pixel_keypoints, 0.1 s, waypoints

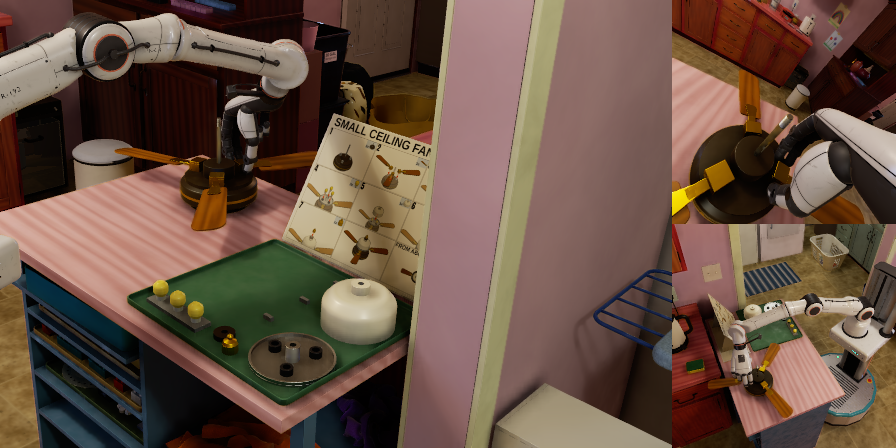R -214 -143 1877, -10 90 42, -53 -41 75, 39, tips 21 36 177, 33 97 178, 9 97 178, -14 57 94, -31 55 84. Base. Camera 765, 6 -90 -42

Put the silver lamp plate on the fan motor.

R408320496411402498400390495t501506499i500496500m500498500r500500500l500500500 B500501500
